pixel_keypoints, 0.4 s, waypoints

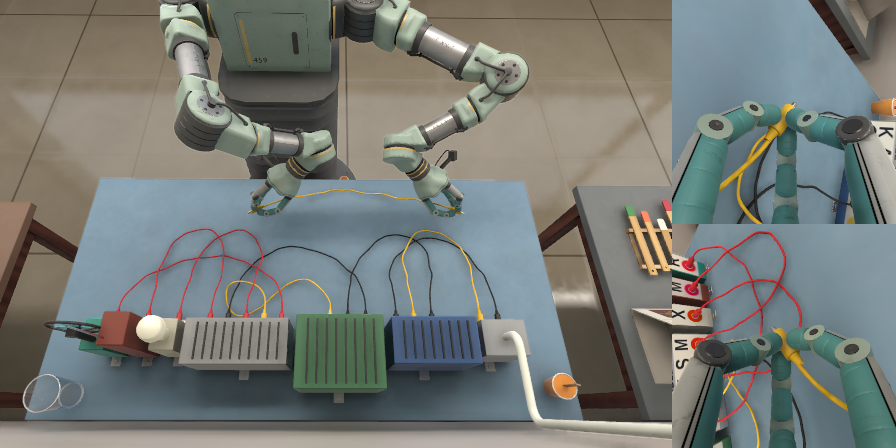R -209 -46 1040, -69 60 40, 55 7 83, 8, tips 0 -10 145, 12 4 145, -12 4 146. L 319 -43 1045, 69 59 42, 57 -8 -82, 8, tips 0 10 145, 13 -4 145, -12 -4 146. Base. Camera 1007, 1 -44 -90

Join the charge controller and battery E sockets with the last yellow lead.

R460453477440514466443513462t500503498i489497495m511497495 L597456477617516465613514461t500496498i490503496m511503495 B500500500
